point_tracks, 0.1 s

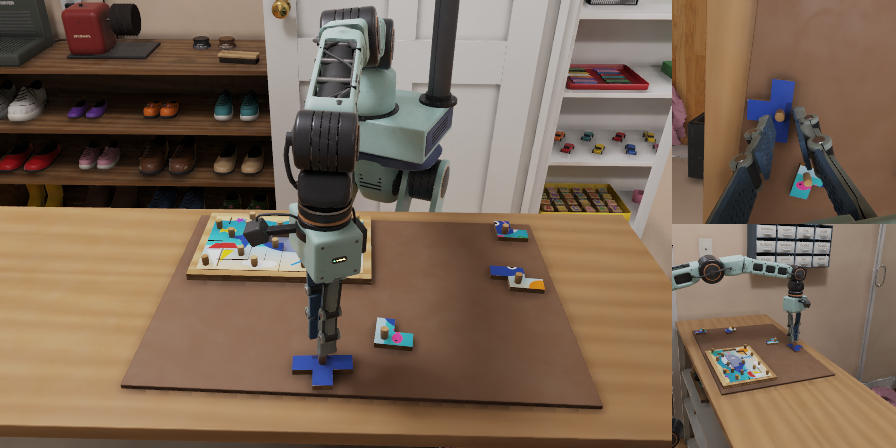R -19 146 796, -3 85 53, -39 -50 78, 24. Base. Camera 618, 0 -84 -54
0: (322.7, 258.9, 0.732)
1: (327.0, 342.1, 0.779)
2: (315.2, 321.3, 0.813)
base: (0.000, 0.000, 0.000)

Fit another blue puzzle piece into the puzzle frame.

0: (322.9, 261.4, 0.730)
1: (327.1, 345.1, 0.776)
2: (315.2, 324.3, 0.810)
